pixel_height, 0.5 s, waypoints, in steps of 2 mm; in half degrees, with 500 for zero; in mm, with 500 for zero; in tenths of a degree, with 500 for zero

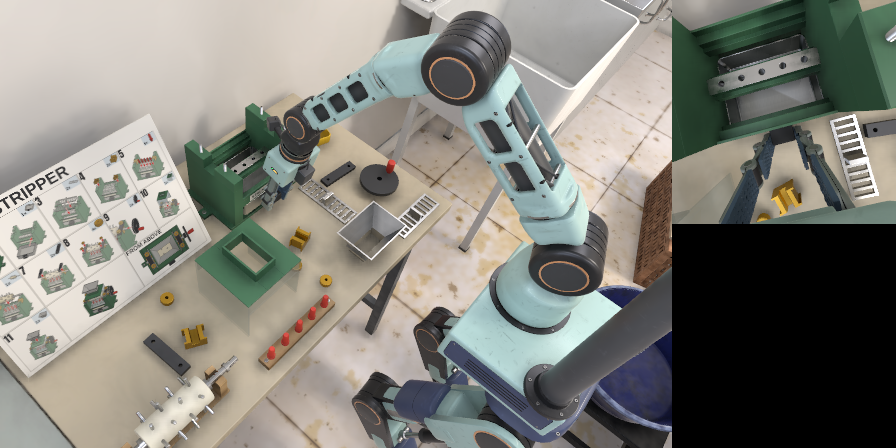R -11 939 765, -17 97 14, 65 1 76, 35. Base. Camera 1749, 11 80 60, 99 -13 0

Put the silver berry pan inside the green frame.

R274194405501500501465 B500500500
